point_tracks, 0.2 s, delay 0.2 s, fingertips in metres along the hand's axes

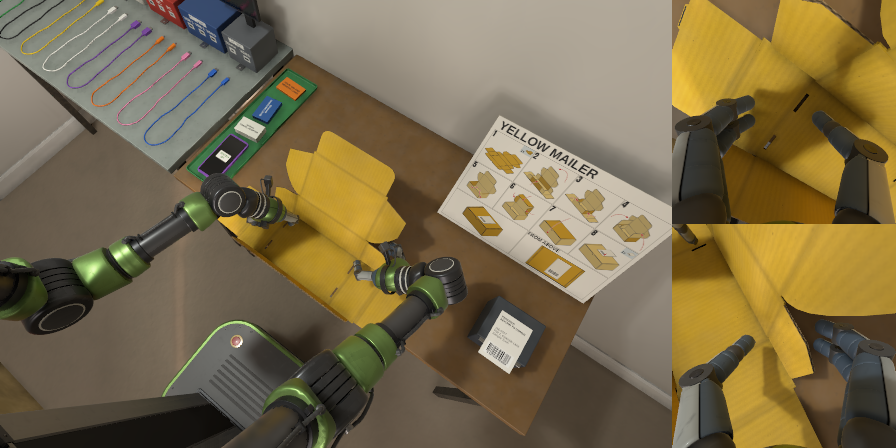R 92 83 948, -29 -28 91, 88 -45 15, 66, tips 0 -42 146, 12 41 146, -12 41 147. L -160 -8 996, 2 21 98, 100 9 -4, 63, tips 0 41 146, 12 -40 147, -12 -40 147. Base. Camera 1757, -2 -38 -93
0: (392.3, 275.1, 0.838)
1: (356.8, 263.7, 0.941)
2: (386.4, 248.0, 0.954)
3 thumb: (0.000, -0.042, 0.146)
4 index: (0.012, 0.041, 0.146)
5 middle: (-0.012, 0.041, 0.147)
10: (265.7, 209.0, 0.879)
11: (290.3, 221.4, 0.994)
12: (259.1, 218.5, 0.998)
13 thumb: (0.000, 0.041, 0.146)
14 index: (0.012, -0.040, 0.147)
15 middle: (-0.012, -0.040, 0.147)
base: (0.000, 0.000, 0.000)

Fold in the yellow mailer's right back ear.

0: (394.6, 275.4, 0.839)
1: (356.2, 269.1, 0.938)
2: (384.8, 253.9, 0.961)
10: (286.6, 238.3, 0.864)
11: (311.7, 250.0, 0.975)
12: (286.4, 232.0, 0.990)
13 thumb: (0.000, 0.041, 0.145)
14 index: (0.012, -0.040, 0.146)
